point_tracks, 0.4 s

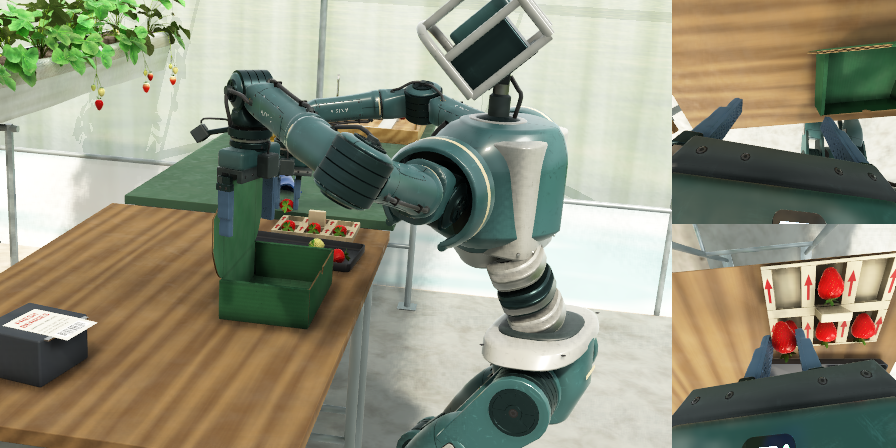R -114 -47 2184, -6 96 28, 100 6 -1, 32. L -141 -7 1512, -5 96 28, 48 -22 85, 110. Base. Camera 643, 5 -96 -28
0: (287.8, 151.8, 2.150)
1: (274.3, 202.0, 2.184)
2: (296.7, 203.4, 2.183)
10: (249.0, 145.3, 1.478)
11: (268.6, 210.3, 1.567)
12: (223.5, 228.2, 1.457)
base: (0.000, 0.000, 0.000)

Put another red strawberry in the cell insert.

0: (295.5, 162.3, 2.209)
1: (282.5, 210.5, 2.247)
2: (303.8, 212.6, 2.240)
10: (249.1, 145.3, 1.478)
11: (268.6, 210.3, 1.567)
12: (223.5, 228.1, 1.457)
